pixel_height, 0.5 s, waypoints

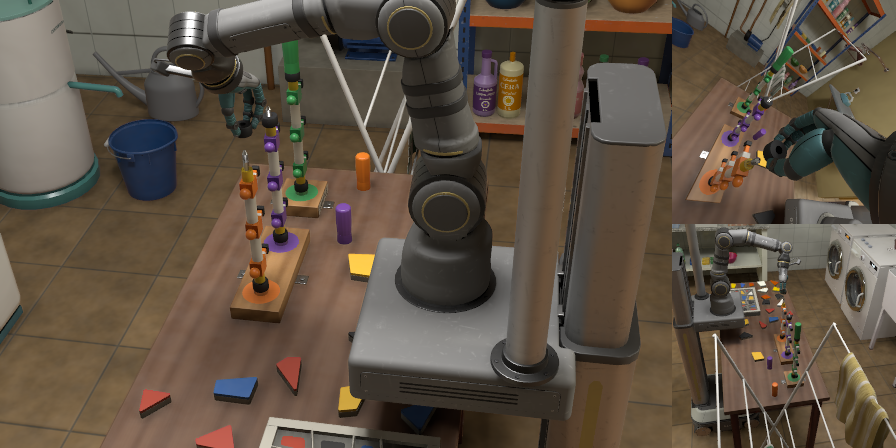R -176 705 1261, -3 100 2, 55 0 83, 20, tips 13 23 104, 20 56 105, 5 55 106. Base. Camera 1069, -3 58 81, 100 4 0

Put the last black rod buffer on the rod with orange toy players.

R243136343500500500485t500507498i499496499m500497499 B500500500
